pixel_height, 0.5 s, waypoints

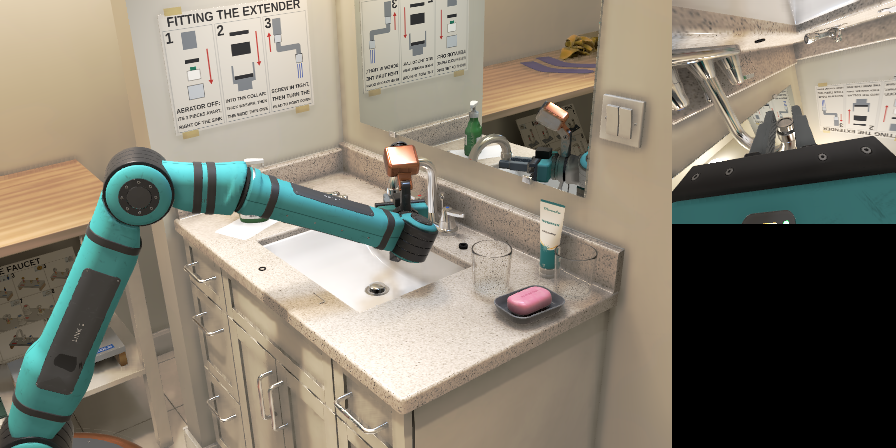R 96 629 1541, -10 1 99, -99 -1 -10, 23. Base. Camera 733, -2 41 91, 100 6 0

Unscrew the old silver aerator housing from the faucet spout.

R392196106501547499477 B500500500
